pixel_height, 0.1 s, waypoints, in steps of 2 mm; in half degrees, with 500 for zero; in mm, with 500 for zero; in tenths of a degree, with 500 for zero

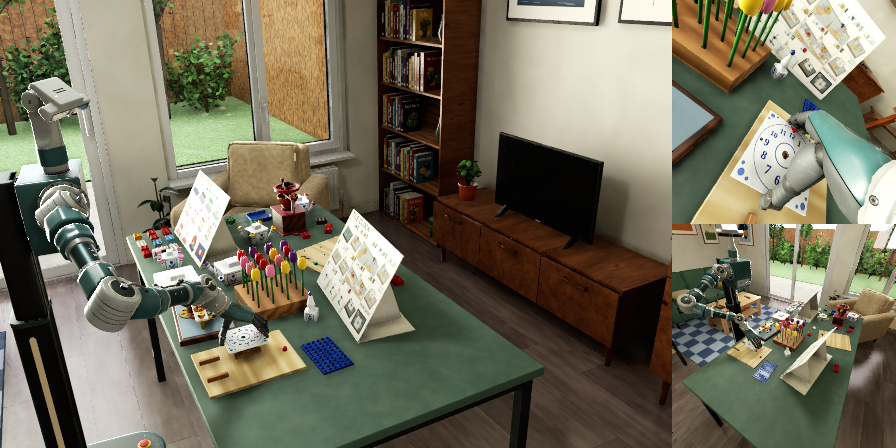R -310 970 1500, 1 100 1, 90 -1 44, 96, tips 16 -17 120, 21 111 122, 4 108 124, -12 109 121, -28 103 103. Base. Camera 1787, -1 38 92, 100 4 0

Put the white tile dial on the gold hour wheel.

R239314444501499500500t496510502i500489503m500492501r501493502l500500500 B500500500
